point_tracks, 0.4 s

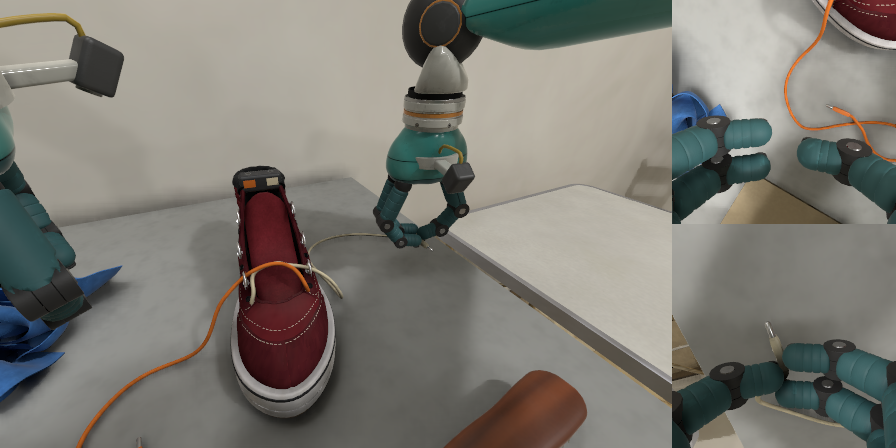R 105 21 388, 4 85 52, -98 13 -14, 0, tips 0 -9 129, 12 8 131, -12 2 129. L -176 40 185, -6 78 63, 79 43 -45, 14, tips 0 16 130, 12 -15 131, -12 -15 131. Base. Head -12 30. Camera 1060, 0 -86 -50
0: (426.7, 149.3, 0.326)
1: (422.5, 238.2, 0.390)
2: (408.1, 240.3, 0.387)
3: (0.000, -0.009, 0.129)
4: (0.012, 0.008, 0.131)
5: (-0.012, 0.002, 0.129)
10: (-120.9, 79.8, 0.110)
11: (63.1, 301.7, 0.178)
12: (43.5, 273.0, 0.193)
13: (0.000, 0.016, 0.130)
14: (0.012, -0.015, 0.131)
15: (-0.012, -0.015, 0.131)
base: (0.000, 0.000, 0.000)
head: (-0.209, 0.526)

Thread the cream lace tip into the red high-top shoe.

0: (406.4, 108.6, 0.251)
1: (415.5, 228.7, 0.309)
2: (397.6, 224.7, 0.320)
3: (0.000, -0.004, 0.126)
4: (0.012, 0.003, 0.129)
5: (-0.012, 0.001, 0.129)
10: (-120.9, 80.4, 0.110)
11: (63.0, 302.0, 0.178)
12: (43.5, 273.4, 0.193)
13: (0.000, 0.017, 0.130)
14: (0.012, -0.014, 0.131)
15: (-0.012, -0.015, 0.130)
